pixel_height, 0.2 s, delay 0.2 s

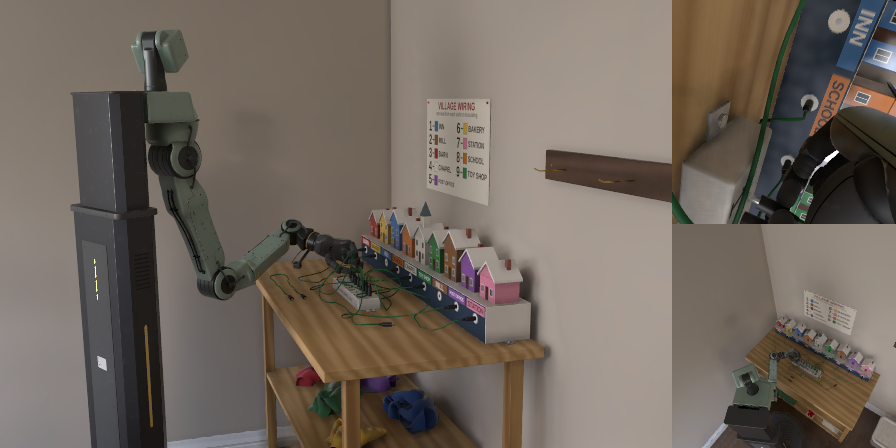R 44 546 2309, 39 37 -84, 90 2 43, 0, tips 24 42 129, 26 66 131, 8 54 75, -13 52 67. Base. Camera 613, 0 17 99, 100 2 0

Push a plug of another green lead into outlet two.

R351272061500500500500t502510495i501489493m500500500r500500500 B500500500
